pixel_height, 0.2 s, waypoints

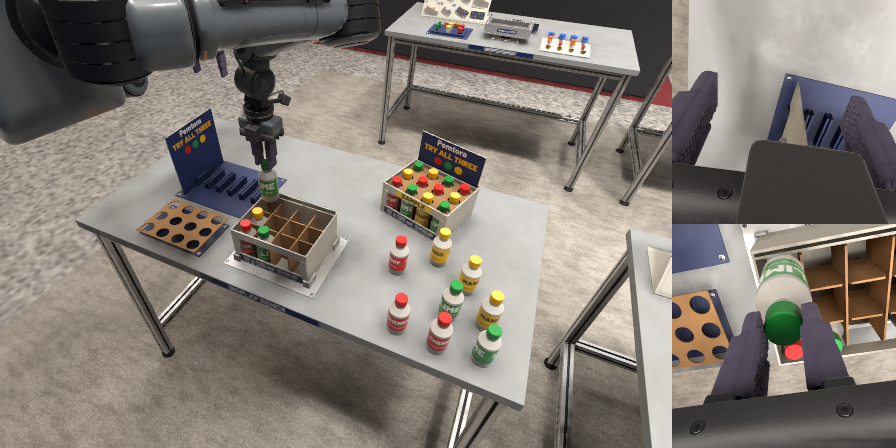R -173 581 852, 0 100 0, 91 0 -42, 27. L -410 541 1312, 4 100 5, 93 -2 -36, 94. Base. Camera 826, 1 68 73, 100 -1 0

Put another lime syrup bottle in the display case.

R262162238500500500473 L209069285 B500500500
